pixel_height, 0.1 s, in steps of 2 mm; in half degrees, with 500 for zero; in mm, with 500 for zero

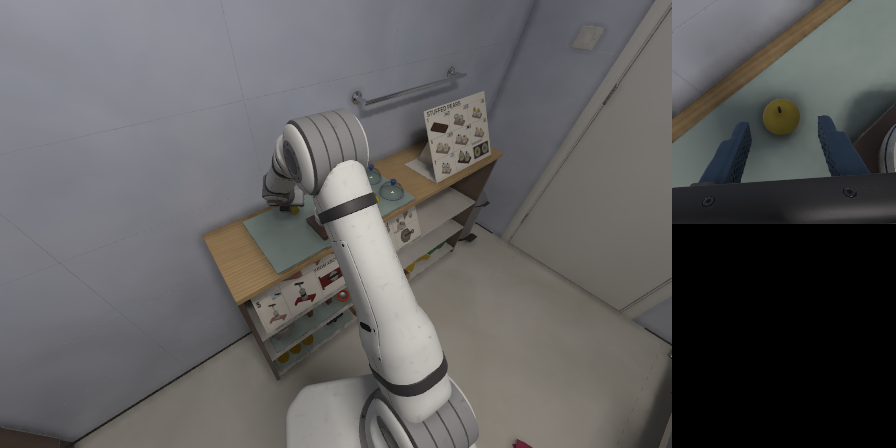R -156 590 706, 1 77 63, 100 0 -2, 57. Camera 1472, 0 70 71, 100 0 0

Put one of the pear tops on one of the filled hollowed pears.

R290205435501496501500
